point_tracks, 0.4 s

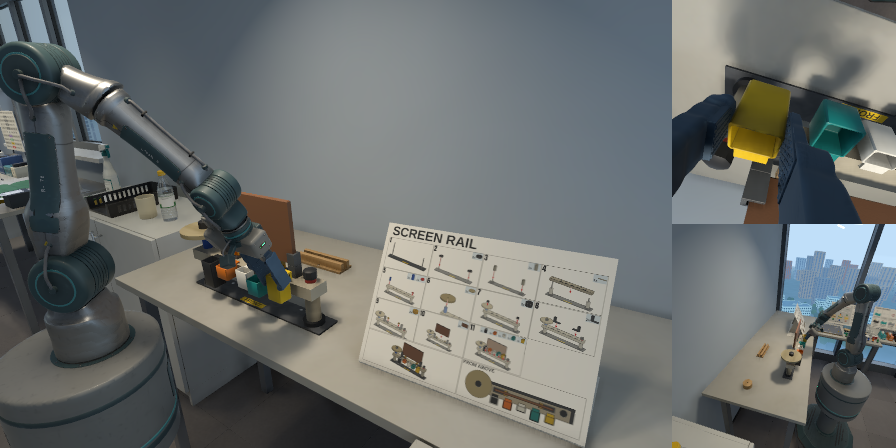R -156 125 1006, 32 74 60, -77 -16 61, 43. Base. Camera 588, -7 -94 -34
0: (244.0, 240.0, 0.935)
1: (276.6, 280.5, 0.987)
2: (258.0, 273.9, 1.026)
base: (0.000, 0.000, 0.000)

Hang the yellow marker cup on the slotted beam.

0: (245.2, 239.5, 0.952)
1: (276.6, 279.0, 1.005)
2: (259.6, 273.0, 1.042)
